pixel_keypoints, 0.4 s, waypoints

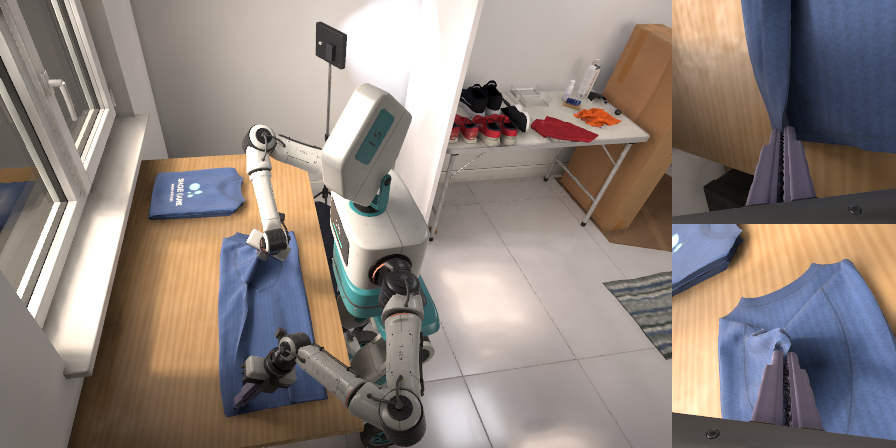R -251 90 1512, -31 17 94, 86 47 20, 3. L -249 460 1175, -59 67 45, 78 33 54, 2. Base. Camera 1951, 5 -73 -68

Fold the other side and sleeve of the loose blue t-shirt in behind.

R437540517428545515431548514 L434729512409764504405762507
